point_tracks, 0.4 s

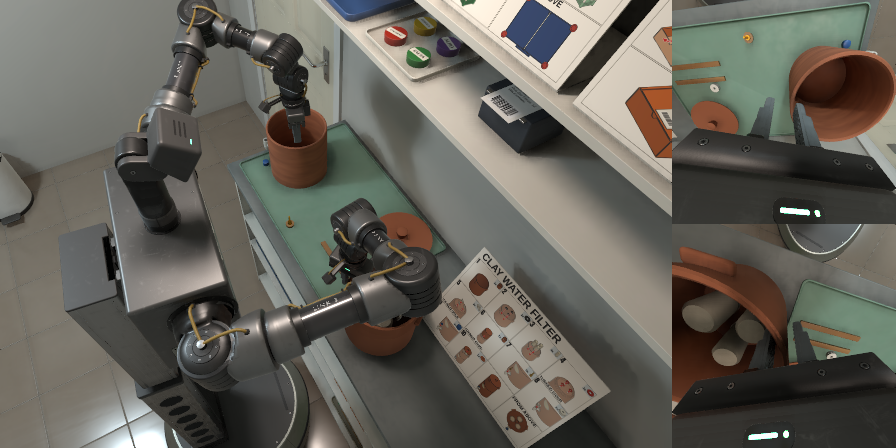R 41 157 1310, 0 58 81, -86 -42 30, 25. L -118 -269 1466, 1 60 80, -19 -79 59, 28. Base. Camera 1317, 1 -58 -81
0: (351.6, 258.3, 1.212)
1: (357.7, 285.6, 1.303)
2: (343.0, 277.8, 1.316)
10: (292.4, 101.4, 1.370)
11: (294.6, 128.0, 1.480)
12: (296.8, 138.8, 1.452)
base: (0.000, 0.000, 0.000)

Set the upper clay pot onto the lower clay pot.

0: (351.5, 249.9, 1.145)
1: (361.1, 277.8, 1.237)
2: (343.5, 274.9, 1.244)
10: (310.8, 128.1, 1.324)
11: (317.6, 155.6, 1.429)
12: (317.1, 166.8, 1.398)
